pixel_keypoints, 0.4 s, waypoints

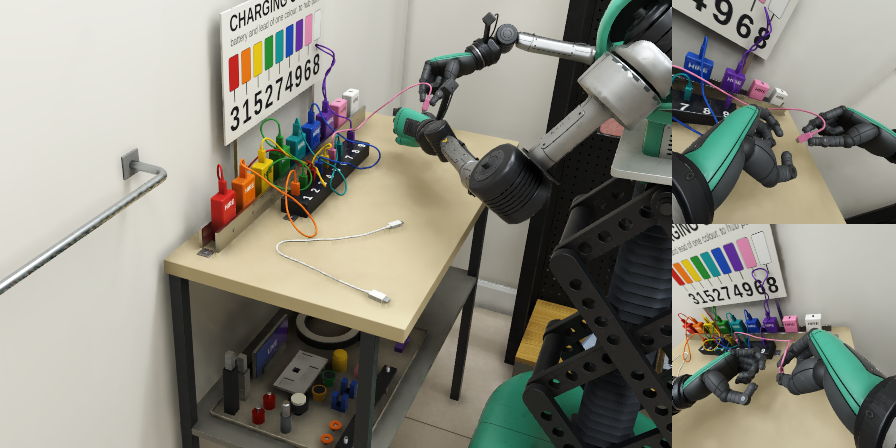R 203 -276 1748, -39 88 -28, -89 -28 37, 0, tips 10 37 124, 18 58 126, 6 45 63, -10 42 57, -22 42 51. L 189 -229 1724, 39 -15 91, 90 27 -34, 14, tips 17 -26 106, 17 -68 107, 6 -43 74, -10 -41 66, -22 -39 59. Base. Camera 744, 4 -87 -50

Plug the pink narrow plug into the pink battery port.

R610244500596312499586308501t506523491i502477490m500500500r500499500l501499501 L569351478594350479579344480t500500500i500500500m500500499r500500500l500500500 B500500500
